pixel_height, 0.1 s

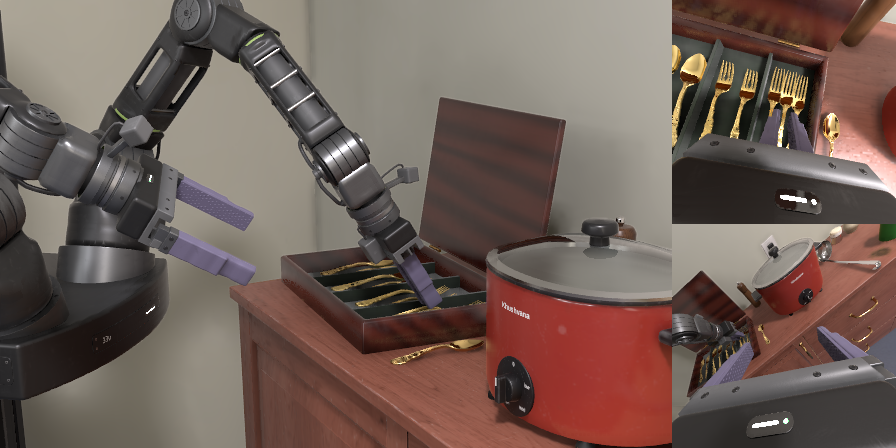R -118 272 1120, 82 52 24, 8 30 -95, 110. L 127 443 1453, 48 86 17, 33 0 -94, 16. Camera 498, -1 22 98, 100 3 0

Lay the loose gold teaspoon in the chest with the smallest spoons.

R240243226500500500500 L424277088500500501516
